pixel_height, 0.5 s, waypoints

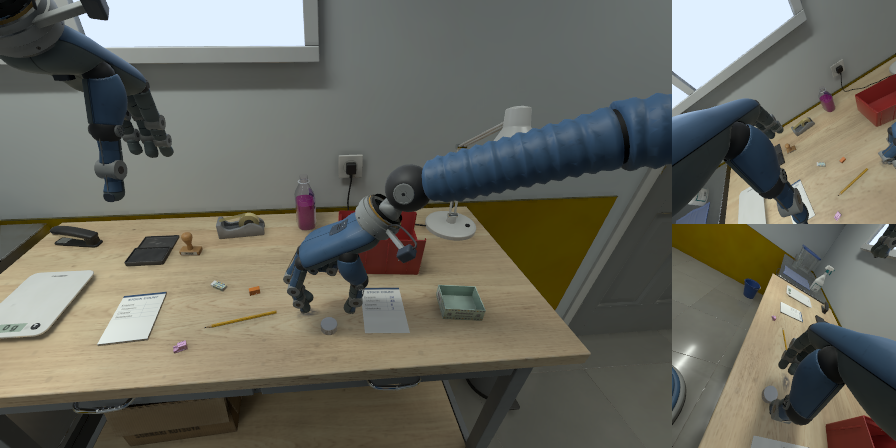R -18 524 492, 0 100 0, -99 0 16, 71, tips 27 27 198, 42 123 200, 11 124 199, -19 65 106. L -342 212 518, 0 100 0, 8 0 -100, 154, tips 27 17 196, 37 -167 198, 7 -168 200, -22 -169 194. Camera 614, 0 55 84, 100 0 0

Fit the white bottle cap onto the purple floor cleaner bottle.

R328313050500500500477t500509500i500488500m500488500r500499500 L139163402500500500500
